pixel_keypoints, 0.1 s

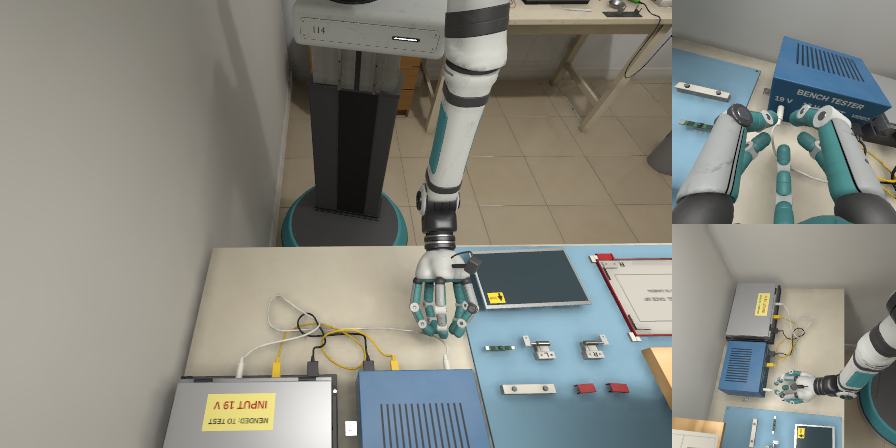R 208 200 635, 1 99 -14, -77 10 63, 37, tips 0 -26 147, 24 -8 147, 15 21 147, -17 22 147, -24 -8 146. Base. Camera 1525, 0 -57 -82

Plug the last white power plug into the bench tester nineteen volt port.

R605543484626640476590635490t500491500i509497500m505507500r497505500l492497501 B500500500
